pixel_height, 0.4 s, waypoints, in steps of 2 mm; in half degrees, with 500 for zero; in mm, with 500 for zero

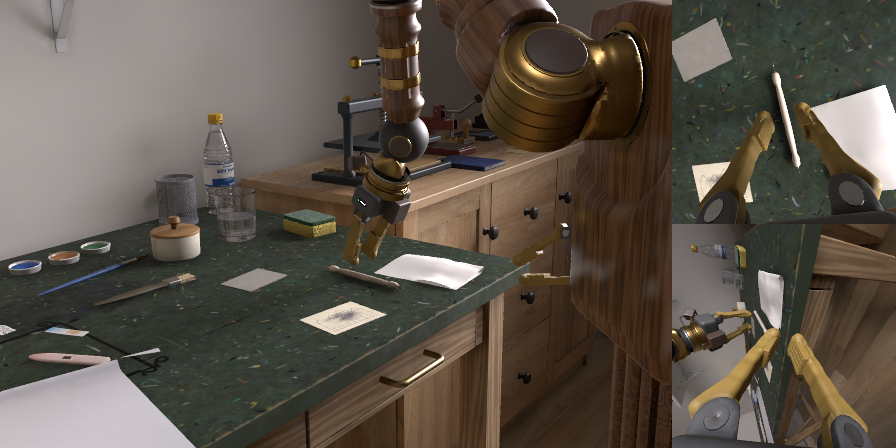R 274 372 1077, -73 43 53, 24 89 -39, 12. L 30 366 1170, -31 91 29, 69 0 73, 28. Camera 1176, -1 26 96, 100 3 0

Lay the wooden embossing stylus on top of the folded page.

R526268402 L360270388
